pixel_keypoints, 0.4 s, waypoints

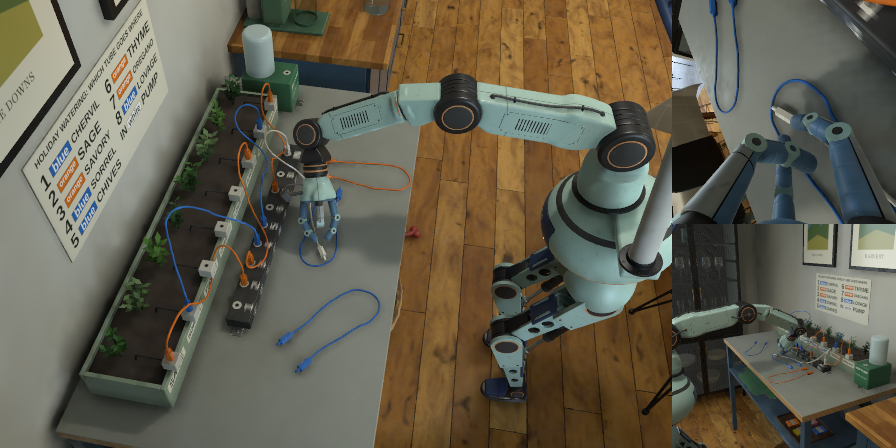R -37 30 1545, 8 98 18, -9 -18 98, 25, tips 0 26 110, 15 9 147, -15 9 146. Base. Camera 2072, 1 -64 -77

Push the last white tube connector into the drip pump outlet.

R480451499485527499483520499t500500500i500500500m500500500 B500500500
